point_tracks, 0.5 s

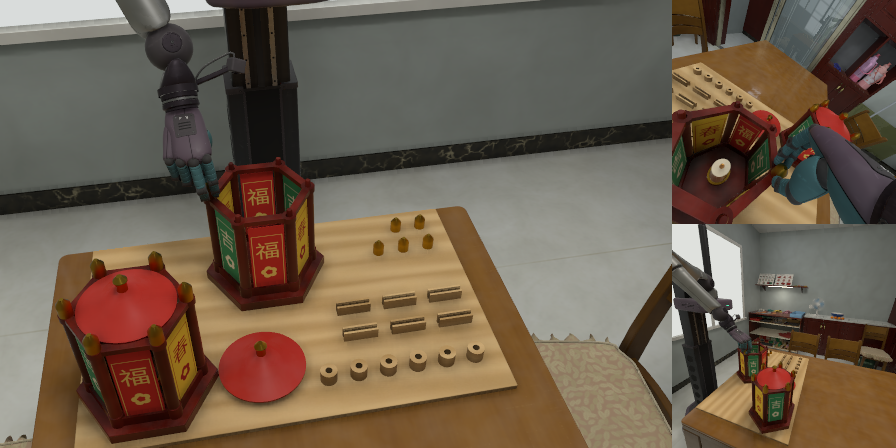R -215 -62 1205, 10 75 65, 19 63 -75, 15, tips 14 30 125, 24 58 126, 6 61 125, -10 40 61, -21 40 56. Base. Camera 1756, 0 -76 -65
0: (192.0, 126.7, 1.127)
1: (207.5, 180.3, 1.218)
2: (208.6, 192.3, 1.192)
3: (0.014, 0.030, 0.125)
4: (0.024, 0.058, 0.126)
5: (0.006, 0.061, 0.125)
6: (-0.010, 0.040, 0.061)
7: (-0.021, 0.040, 0.056)
base: (0.000, 0.000, 0.000)

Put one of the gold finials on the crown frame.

0: (190.4, 112.4, 1.110)
1: (206.2, 167.1, 1.202)
2: (207.4, 180.6, 1.173)
3: (0.015, 0.027, 0.125)
4: (0.024, 0.062, 0.126)
5: (0.006, 0.064, 0.125)
6: (-0.010, 0.039, 0.061)
7: (-0.021, 0.040, 0.057)
